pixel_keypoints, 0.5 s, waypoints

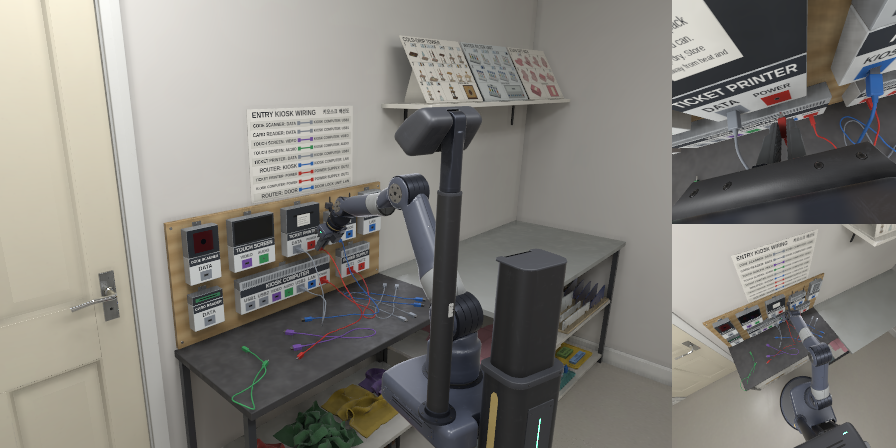R -60 84 1815, -43 64 64, 72 -18 67, 11. Base. Camera 820, 0 -96 -27

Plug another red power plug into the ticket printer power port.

R497502500481532502485531498 B500500500
